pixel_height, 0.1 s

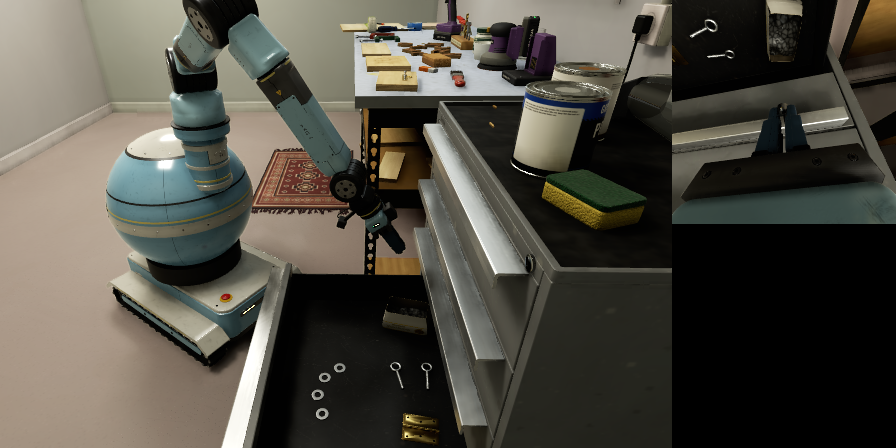R 153 597 906, 57 82 -2, 3 0 100, 11. Camera 879, -1 51 86, 100 1 0

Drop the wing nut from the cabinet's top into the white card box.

R397261226500500500489
